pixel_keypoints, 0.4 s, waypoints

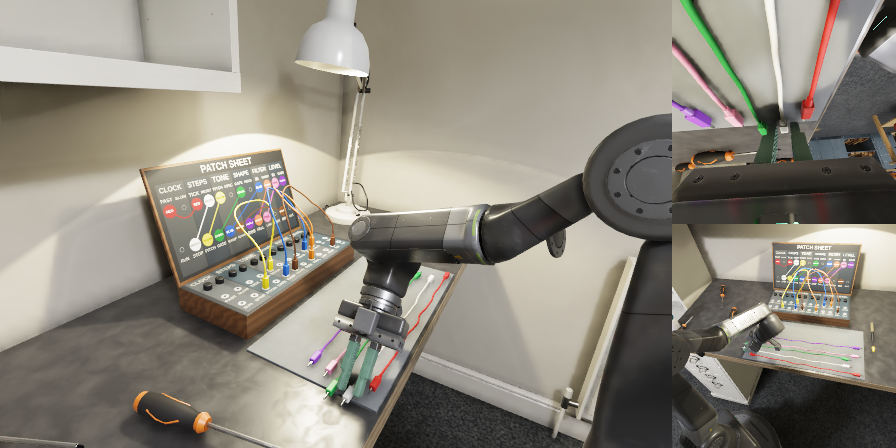R 24 250 554, -36 88 -31, 88 20 -44, 17. Camera 1183, 5 -94 -33

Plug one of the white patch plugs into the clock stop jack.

R539628500509734493520742507
